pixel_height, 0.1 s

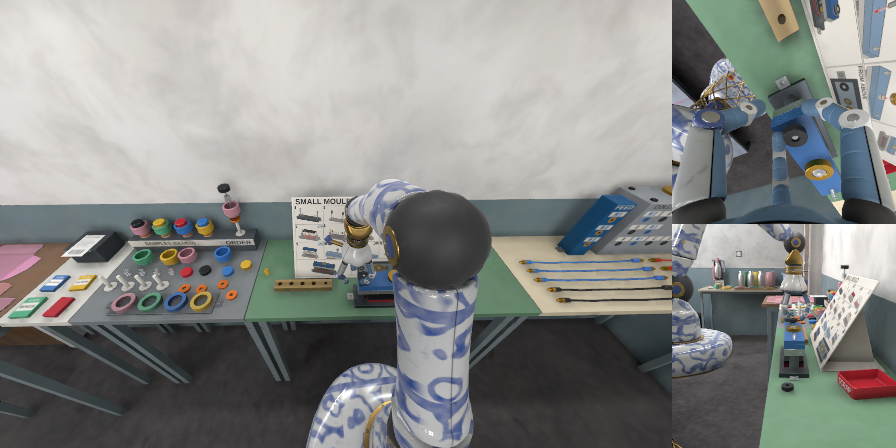R 59 578 434, 0 100 -1, 83 0 55, 46, tips 0 -32 146, 27 16 146, -28 8 146. Base. Camera 702, 0 65 76, 100 0 0

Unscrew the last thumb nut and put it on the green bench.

R359274124500500500506t500501500i500500500m494509502 B500500500
